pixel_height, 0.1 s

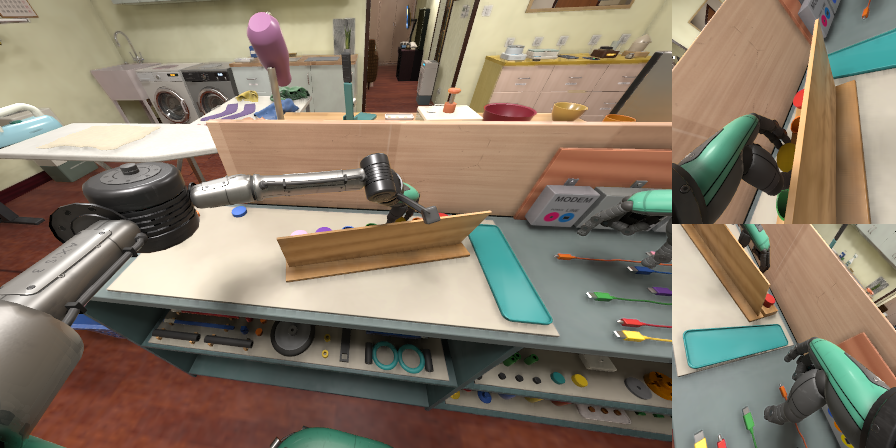R 506 326 277, 0 100 0, -54 -1 84, 52, tips 15 1 124, 15 93 126, 6 44 74, -10 40 66, -22 40 59. L 144 386 424, -3 98 18, -73 10 -68, 40, tips 16 -18 124, 24 -73 125, 6 -73 125, -10 -43 56, -22 -42 51. Base. Head 12 34. Camera 464, -2 68 73, 100 3 0

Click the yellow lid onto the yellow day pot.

R615243139500500500499t500500500m500500500r500500500l500500500 L396220075500500500485t501488498i499506499m500506499r500500500l500500500 B500500500
